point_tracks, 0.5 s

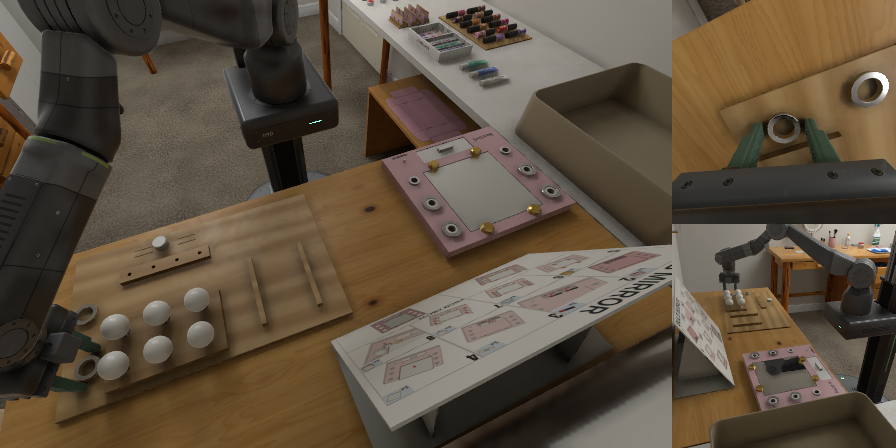R -401 226 504, 3 59 81, -8 -81 59, 48. Base. Camera 553, -3 -59 -81
0: (19.5, 344.5, 0.406)
1: (74.0, 389.3, 0.484)
2: (90.5, 343.4, 0.524)
base: (0.000, 0.000, 0.000)

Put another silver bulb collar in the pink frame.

0: (21.1, 345.8, 0.409)
1: (80.1, 376.0, 0.497)
2: (86.9, 357.1, 0.514)
